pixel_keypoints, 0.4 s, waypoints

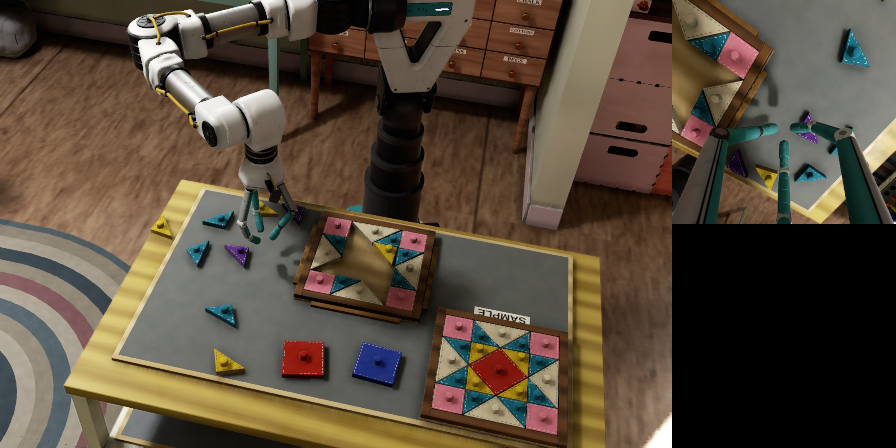R -145 20 1562, -4 72 69, -99 -14 8, 22, tips 0 -17 199, 15 9 199, -15 9 199. Base. Camera 1992, 5 -72 -69

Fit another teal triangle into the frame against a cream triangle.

R366451501377523497364512504t500500500i500500500m499500500 B500500500
